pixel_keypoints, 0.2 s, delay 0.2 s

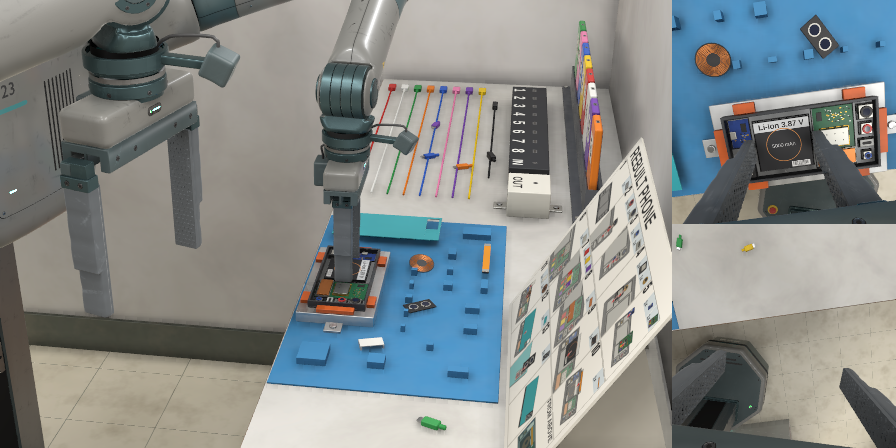R -171 37 961, 1 90 44, -43 40 -81, 128. L 16 53 1554, 1 90 44, -15 43 -89, 64. Base. Camera 768, -1 -90 -44

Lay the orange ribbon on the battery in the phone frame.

R298374500 L550424507545566497553511516 B500500500
